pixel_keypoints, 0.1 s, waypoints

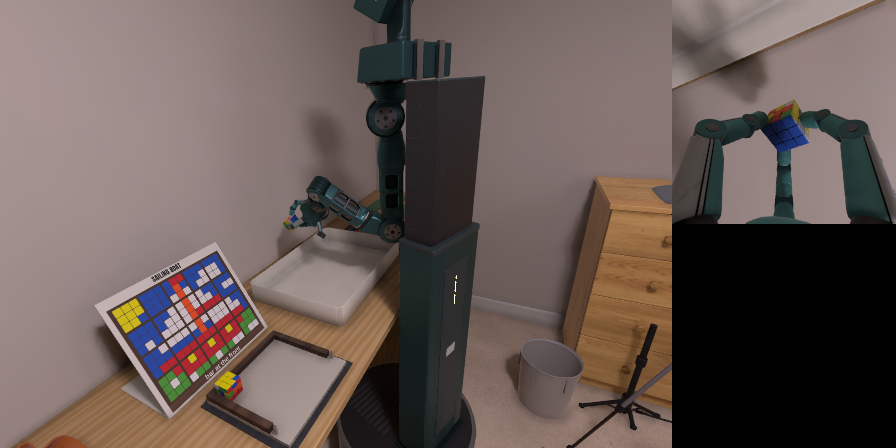R -154 -11 1254, -66 31 68, -74 -40 -54, 45, tips 0 -31 152, 26 15 152, -27 16 152. Base. Camera 1443, -7 -92 -38

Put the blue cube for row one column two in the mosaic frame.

R474488463454514445445498459t500511496i486493495m515490494 B500500500
